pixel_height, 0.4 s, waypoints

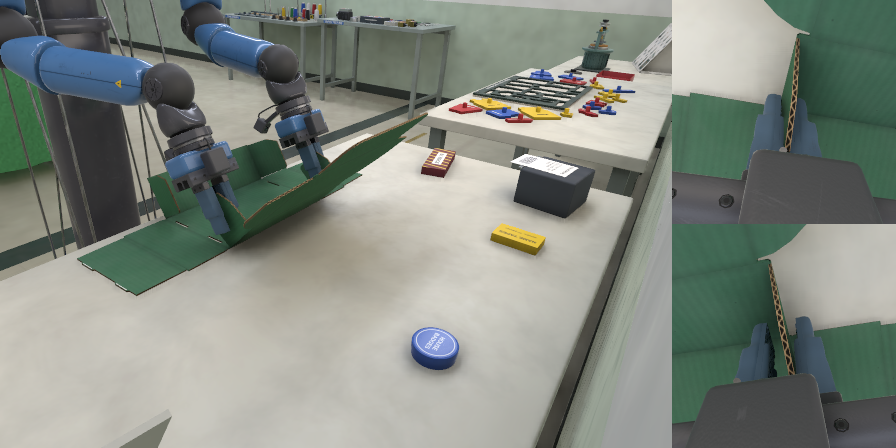R -161 359 673, 39 88 -27, -57 0 -82, 20. L -19 354 879, 38 89 -27, -57 0 -82, 7. Base. Camera 408, 2 47 88, 100 -4 0

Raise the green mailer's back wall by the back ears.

R222219051518500527494 L319176049499500499493 B500500500
